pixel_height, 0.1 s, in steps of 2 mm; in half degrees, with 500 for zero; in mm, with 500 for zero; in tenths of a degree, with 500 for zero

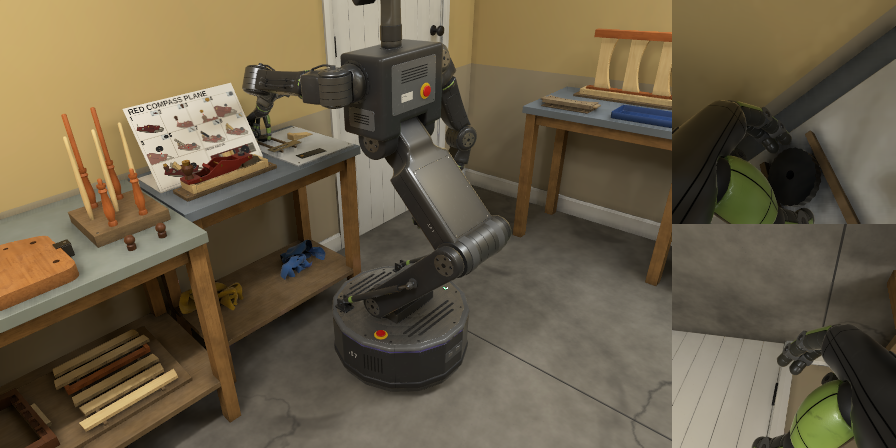R 302 1009 1934, -11 -4 99, -20 98 2, 70, tips 15 5 124, 24 89 125, 6 90 126, -10 40 66, -22 39 60. L -345 653 1999, 0 100 -1, 68 -1 -74, 63, tips 15 -8 124, 24 -86 125, 6 -86 125, -10 -40 66, -21 -39 60. Base. Camera 1443, -3 48 88, 100 7 0

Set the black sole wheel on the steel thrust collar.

R422210217500500500499t500500500i500500500m500500500r500500500l500500500 L262136394500500500500t500500500i500501500m500500500r500500500l500499500
